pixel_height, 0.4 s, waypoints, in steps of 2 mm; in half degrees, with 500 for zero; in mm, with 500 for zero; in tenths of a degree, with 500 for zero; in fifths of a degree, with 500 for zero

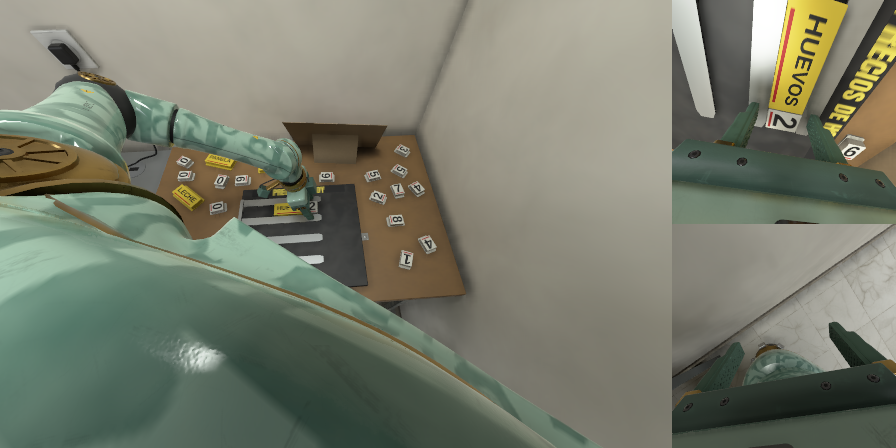R 270 853 -221, 32 92 -24, -31 -13 -94, 110. L -80 582 358, 20 98 1, -7 0 100, 63. Base. Head 32 63. Camera 1415, 0 89 45, 100 0 0

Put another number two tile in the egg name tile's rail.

R427422281500500500500 L314201425500491502500 B500500499
